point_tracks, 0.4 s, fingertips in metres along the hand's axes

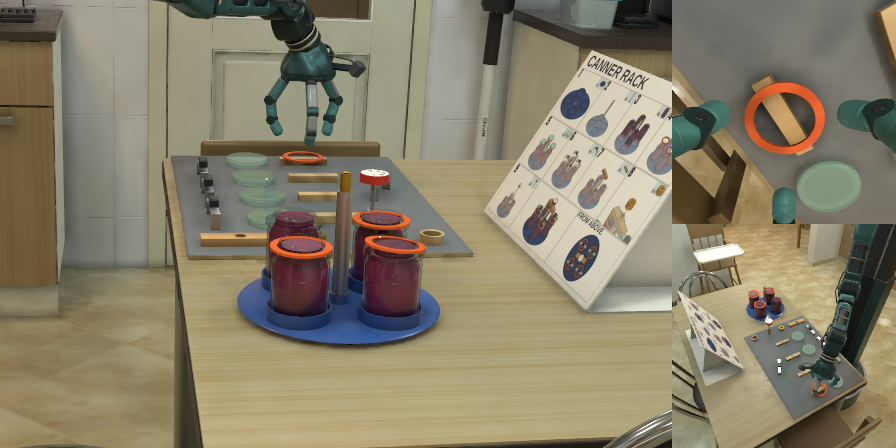R -55 -164 1975, -5 95 30, -76 16 -63, 83, tips 0 -50 152, 43 25 152, -44 25 152. Base. Camera 509, 5 -95 -30
0: (307.0, 62.3, 1.939)
1: (326.3, 127.0, 2.008)
2: (280.9, 133.2, 1.942)
3 thumb: (0.000, -0.050, 0.152)
4 index: (0.043, 0.025, 0.152)
5 middle: (-0.044, 0.025, 0.152)
base: (0.000, 0.000, 0.000)

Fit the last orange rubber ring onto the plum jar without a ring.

0: (305.3, 76.9, 1.946)
1: (324.8, 140.8, 2.015)
2: (279.1, 147.5, 1.949)
3 thumb: (0.000, -0.051, 0.152)
